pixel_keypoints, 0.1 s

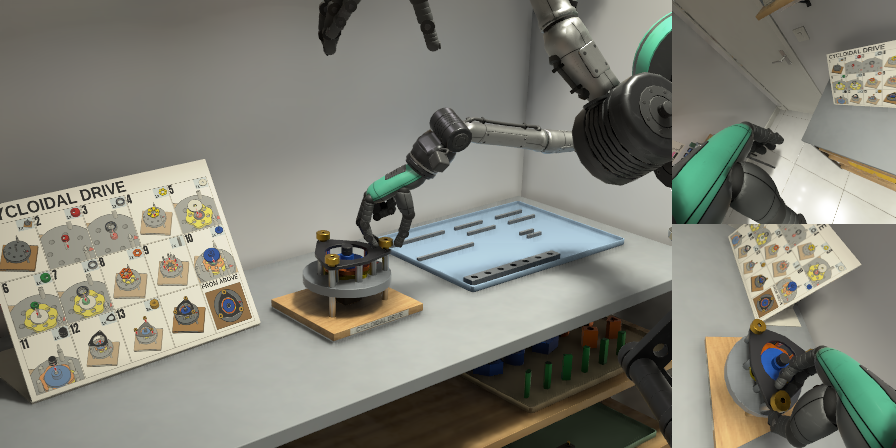R 87 27 1825, 0 94 34, -100 -3 8, 25, tips 15 27 124, 24 68 125, 5 66 125, -10 42 56, -22 42 51. L 52 -208 1198, 0 94 33, 100 -1 2, 96, tips 15 12 123, 21 -106 124, 4 -106 125, -13 -107 122, -28 -104 102. Base. Camera 1572, 0 -94 -34

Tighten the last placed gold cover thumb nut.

R550423500562518506535524494t500499500i500499500m500500500r500500500l501499501 L546103500
